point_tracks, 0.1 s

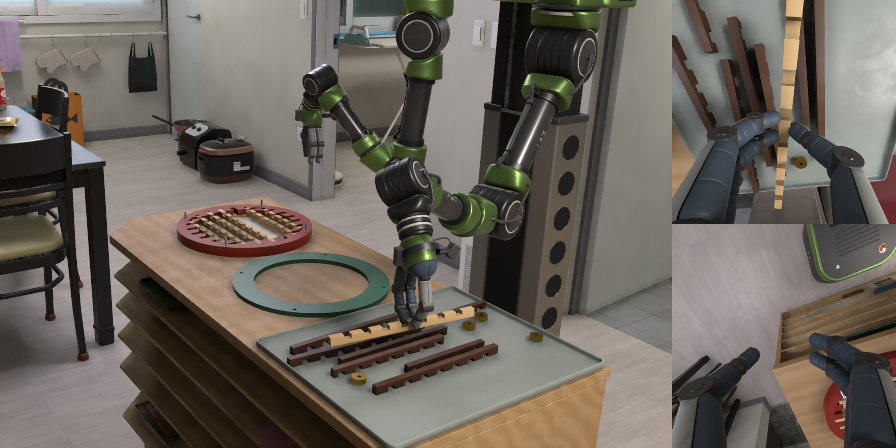R -74 -200 2333, -3 95 32, 34 31 -89, 54, tips 0 -36 145, 12 35 147, -12 35 147. L 134 162 1407, -3 95 32, 37 31 -88, 7, tips 0 13 145, 12 -12 146, -12 -11 147. Base. Camera 1527, 3 -95 -32
0: (310.2, 112.6, 2.295)
1: (305.4, 150.8, 2.366)
2: (313.5, 156.8, 2.300)
3: (0.000, -0.036, 0.145)
4: (0.012, 0.035, 0.147)
5: (-0.012, 0.035, 0.147)
10: (416.3, 251.4, 1.369)
11: (415.3, 319.1, 1.395)
12: (408.3, 312.8, 1.419)
13: (0.000, 0.013, 0.145)
14: (0.012, -0.012, 0.146)
15: (-0.012, -0.011, 0.147)
base: (0.000, 0.000, 0.000)

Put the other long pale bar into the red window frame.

0: (310.2, 112.6, 2.295)
1: (305.4, 150.9, 2.365)
2: (313.5, 156.8, 2.300)
4: (0.012, 0.035, 0.146)
5: (-0.012, 0.035, 0.146)
10: (389.4, 235.1, 1.445)
11: (387.3, 298.7, 1.476)
12: (384.4, 294.1, 1.494)
13: (0.000, 0.002, 0.140)
14: (0.012, -0.003, 0.143)
15: (-0.012, 0.000, 0.143)
